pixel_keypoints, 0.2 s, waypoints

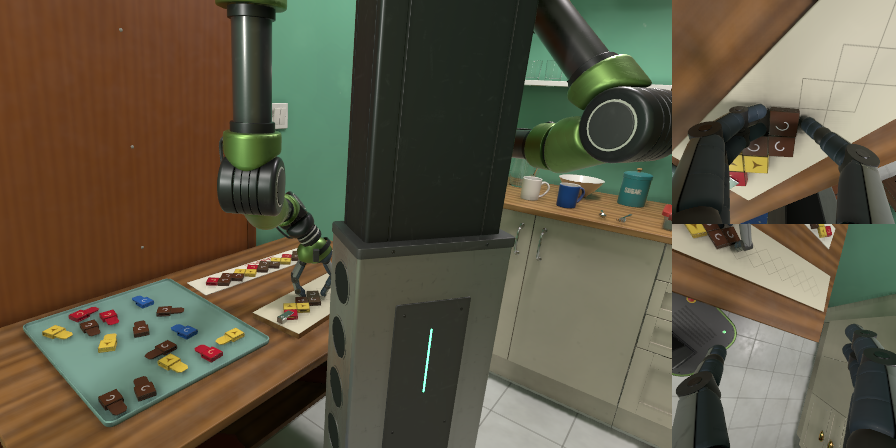R 198 10 1041, -21 61 76, 28 -71 65, 126, tips 0 -75 146, 12 74 147, -12 74 147. L -61 178 1168, -5 95 31, 99 0 15, 38, tips 0 28 145, 12 -27 147, -12 -27 147. Base. Camera 570, 5 -95 -31

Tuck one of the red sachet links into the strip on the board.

R601456500577539501586474500i500500500m500500500 L477529495488591497463591495t500500500i500500500m500500500 B500500500
